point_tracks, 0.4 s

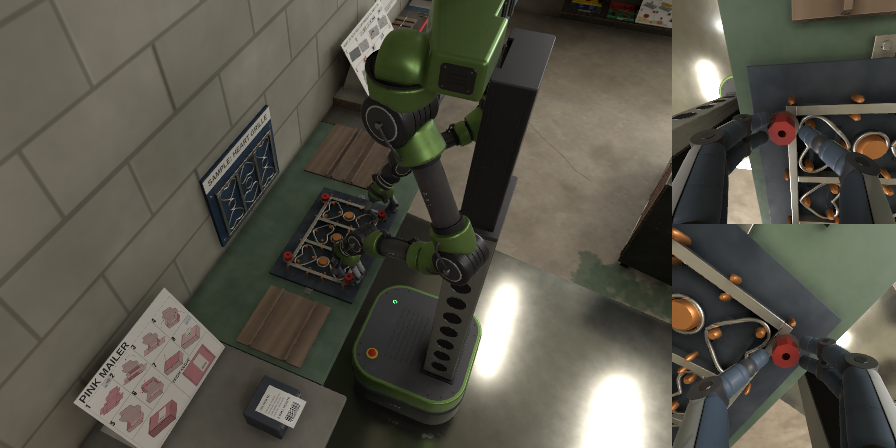R 162 -37 1812, 9 64 77, 94 -30 14, 32, tips 0 -25 145, 12 25 147, -12 24 146. L 40 167 1645, 9 67 74, -83 -35 42, 32, tips 0 25 145, 12 -23 146, -12 -24 147. Base. Camera 2211, -4 -65 -76
0: (379.8, 189.3, 1.720)
1: (373.6, 214.7, 1.808)
2: (387.3, 210.3, 1.815)
3: (0.000, -0.025, 0.145)
4: (0.012, 0.025, 0.147)
5: (-0.012, 0.024, 0.146)
10: (344.5, 251.5, 1.557)
11: (340.5, 271.7, 1.656)
12: (354.1, 278.1, 1.634)
13: (0.000, 0.025, 0.145)
14: (0.012, -0.023, 0.146)
15: (-0.012, -0.024, 0.147)
base: (0.000, 0.000, 0.000)

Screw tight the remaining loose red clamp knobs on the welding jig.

0: (380.2, 189.8, 1.718)
1: (374.6, 216.0, 1.804)
2: (386.9, 208.7, 1.820)
3: (0.000, -0.027, 0.145)
4: (0.012, 0.026, 0.147)
5: (-0.012, 0.025, 0.146)
10: (344.5, 252.0, 1.556)
11: (339.7, 273.2, 1.653)
12: (355.6, 276.6, 1.637)
13: (0.000, 0.026, 0.145)
14: (0.012, -0.025, 0.146)
15: (-0.012, -0.026, 0.147)
